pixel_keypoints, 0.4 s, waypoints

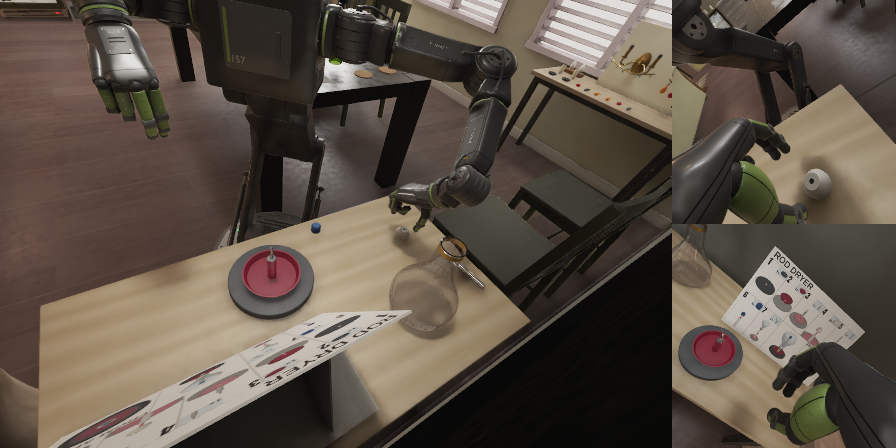R -297 -162 510, -14 69 71, 54 66 -52, 19, tips 15 30 124, 24 64 125, 6 64 125, -10 40 66, -21 39 59. L 184 -16 819, -15 68 72, 58 65 -49, 60, tips 15 -9 124, 24 -84 125, 6 -84 125, -10 -40 66, -21 -39 59. Base. Camera 1379, 13 -69 -71

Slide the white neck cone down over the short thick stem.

R294231500315341502321362497t500500500i500500500m500499500r500500500l501500500 L582448531577511528560485525t500500500i500500500m500500500r500500500l501500500 B500500500
